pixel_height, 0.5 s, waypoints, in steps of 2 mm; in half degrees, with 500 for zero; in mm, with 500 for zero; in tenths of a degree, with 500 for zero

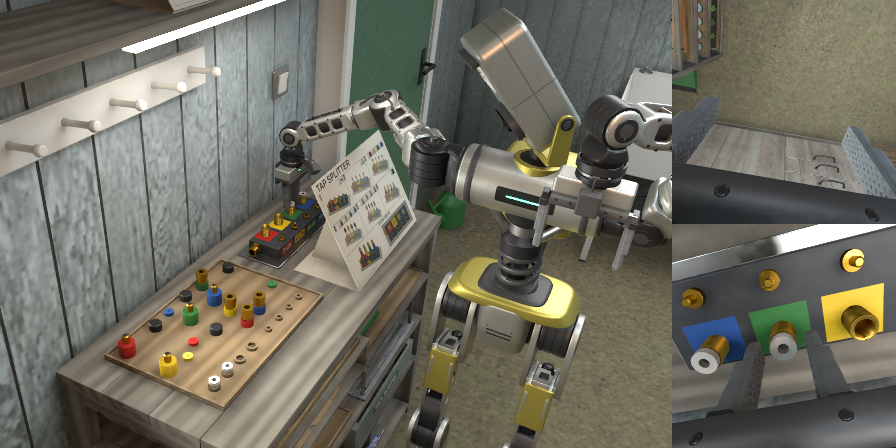R -75 952 1728, 0 100 1, -44 0 -90, 37. L 404 546 885, 0 100 0, 88 0 -47, 110. Base. Camera 1857, 3 51 86, 100 -6 0

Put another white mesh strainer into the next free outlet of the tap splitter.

R278202467499500500501 L576247656 B500500500
